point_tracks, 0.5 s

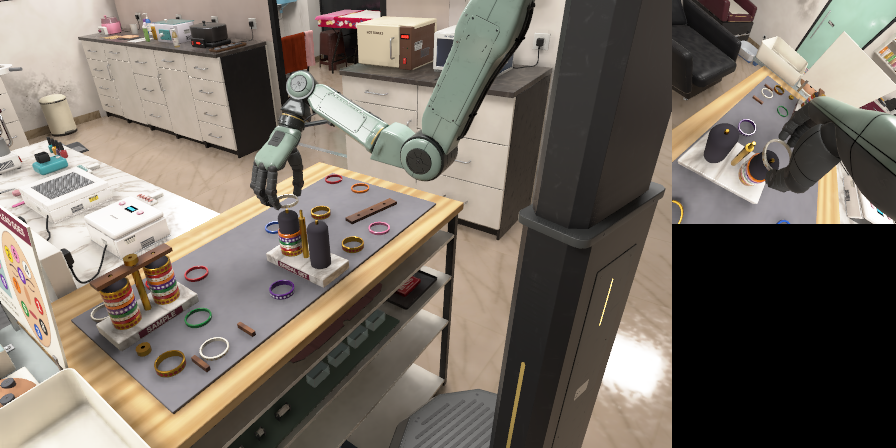R -125 -66 1163, 6 86 51, -64 42 -64, 54, tips 21 15 148, 27 89 150, 5 87 150, -16 82 145. Base. Camera 723, -7 -86 -51
0: (277.3, 149.6, 1.102)
1: (294.1, 190.1, 1.186)
2: (272.4, 202.0, 1.139)
3: (0.021, 0.015, 0.148)
4: (0.027, 0.089, 0.150)
5: (0.005, 0.087, 0.150)
6: (-0.016, 0.082, 0.145)
base: (0.000, 0.000, 0.000)

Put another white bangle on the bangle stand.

0: (278.6, 162.9, 1.120)
1: (292.7, 202.9, 1.201)
2: (275.7, 212.6, 1.163)
3: (0.020, 0.019, 0.148)
4: (0.027, 0.086, 0.149)
5: (0.005, 0.085, 0.149)
